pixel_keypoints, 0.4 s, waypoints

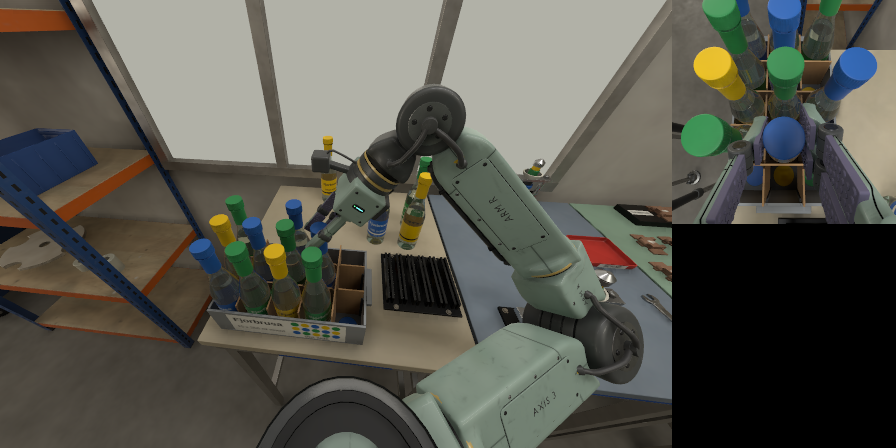R -34 20 402, -57 57 60, 11 -67 74, 29. Base. Head 6 42. Camera 508, 0 -74 -67

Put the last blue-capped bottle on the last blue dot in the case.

R522450500477535484484497514 B500500500 E500500
